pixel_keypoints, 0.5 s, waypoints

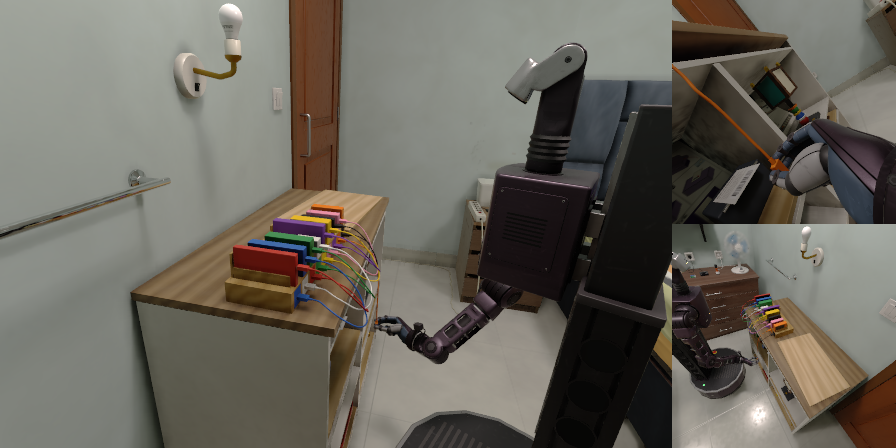R 136 329 1148, -98 2 22, 20 -34 92, 8, tips 13 29 104, 20 50 105, 5 50 105, -8 34 53, -18 33 48. Base. Camera 1214, 3 -94 -34

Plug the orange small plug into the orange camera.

R586641498548645493548639485t502517494i498491497m500491496r500500497l501500497 B500500500
